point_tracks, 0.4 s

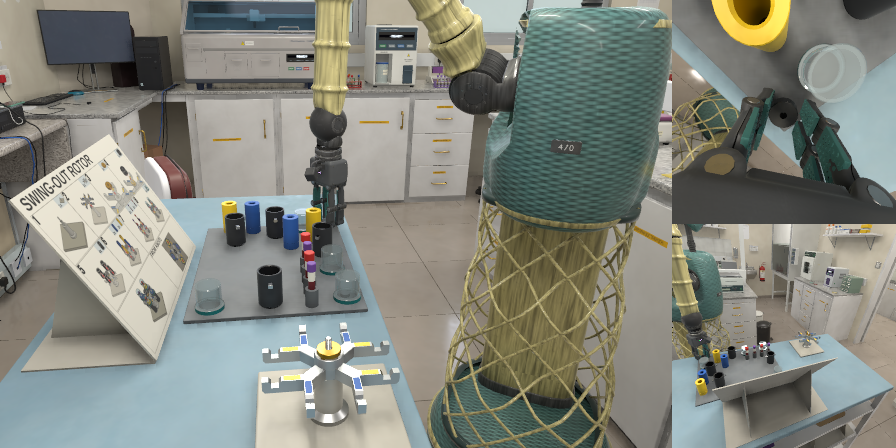R -18 -19 1237, 0 93 37, -65 -28 71, 36. Camera 475, 1 -93 -37
0: (327.4, 168.2, 1.193)
1: (334.8, 218.5, 1.217)
2: (320.5, 212.4, 1.257)

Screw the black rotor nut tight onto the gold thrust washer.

0: (327.4, 166.9, 1.191)
1: (330.1, 215.2, 1.228)
2: (324.9, 213.0, 1.242)
